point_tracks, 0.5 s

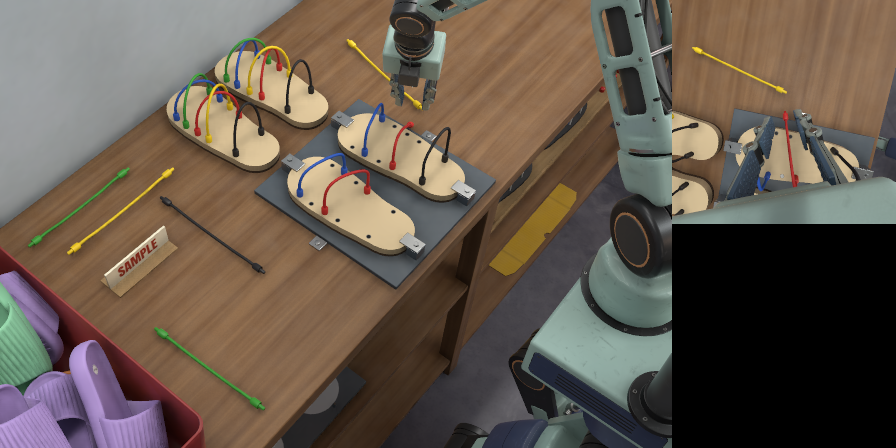R 140 -231 1540, 8 34 94, 97 19 -15, 36. Base. Camera 1191, 0 -60 -80
0: (412.9, 61.7, 1.427)
1: (396.9, 93.4, 1.544)
2: (427.6, 98.5, 1.536)
base: (0.000, 0.000, 0.000)

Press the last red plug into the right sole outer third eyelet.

0: (407.4, 81.5, 1.466)
1: (397.8, 110.5, 1.583)
2: (420.8, 115.8, 1.574)
